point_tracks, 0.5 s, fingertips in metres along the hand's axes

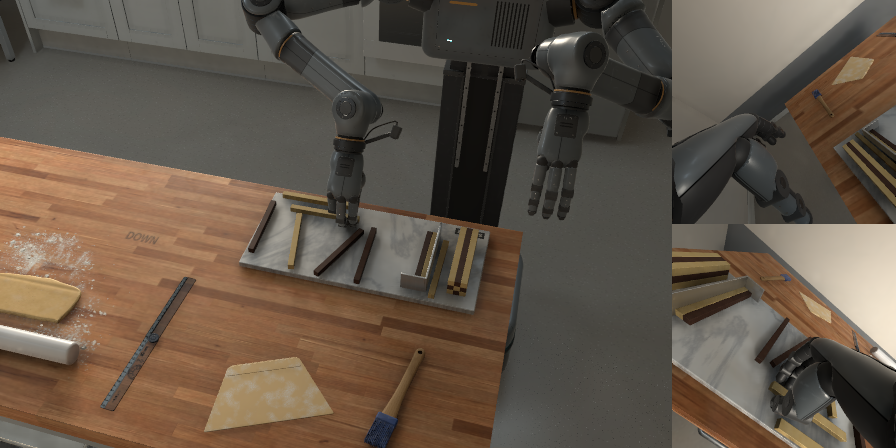R 33 -20 1509, 4 68 73, -26 71 -65, 19, tips 17 29 123, 25 64 125, 6 64 125, -13 40 66. L 351 -64 1227, 2 72 69, 27 -67 69, 96, tips 17 13 122, 29 -106 123, 6 -107 125, -18 -107 121. Base. Camera 1979, -2 -72 -69
0: (349.2, 171.0, 1.422)
1: (353.1, 206.8, 1.522)
2: (348.6, 220.0, 1.496)
3 thumb: (0.017, 0.029, 0.123)
4 index: (0.025, 0.064, 0.125)
5 middle: (0.006, 0.064, 0.125)
6 ring: (-0.013, 0.040, 0.066)
10: (555.5, 127.8, 1.144)
11: (544.1, 164.3, 1.267)
12: (539.5, 207.8, 1.187)
13 thumb: (0.017, 0.013, 0.122)
14 index: (0.029, -0.106, 0.123)
15 middle: (0.006, -0.107, 0.125)
16 ring: (-0.018, -0.107, 0.121)
base: (0.000, 0.000, 0.000)

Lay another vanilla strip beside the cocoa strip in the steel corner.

0: (349.2, 172.2, 1.424)
1: (352.5, 209.6, 1.521)
2: (349.1, 219.5, 1.502)
3 thumb: (0.017, 0.034, 0.123)
4 index: (0.025, 0.060, 0.124)
5 middle: (0.006, 0.059, 0.124)
10: (555.5, 127.7, 1.144)
11: (544.1, 164.3, 1.267)
12: (539.5, 207.6, 1.187)
